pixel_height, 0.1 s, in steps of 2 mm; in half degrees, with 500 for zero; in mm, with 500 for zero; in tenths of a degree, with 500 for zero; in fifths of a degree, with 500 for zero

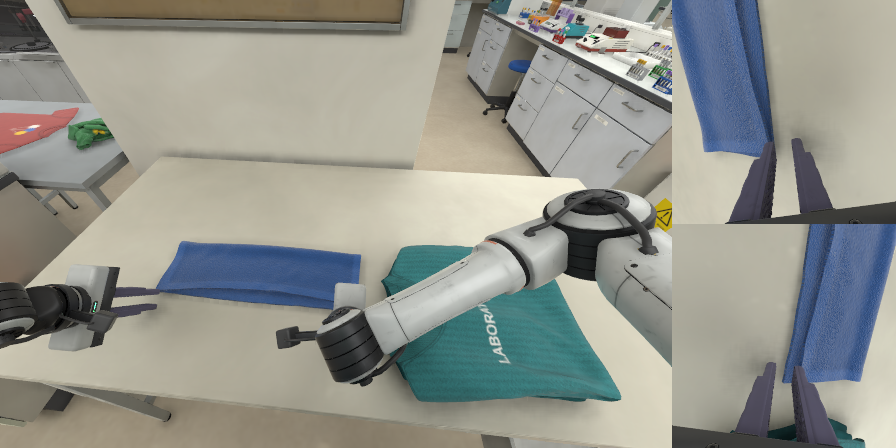R 24 522 244, 4 85 53, 7 -53 84, 20. L -406 523 279, 4 85 53, -6 53 -85, 20. Base. Head 0 46. Camera 1371, 0 72 70, 100 0 0

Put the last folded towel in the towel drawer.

R347315427498500500500 L145300427499500500500 B500500500
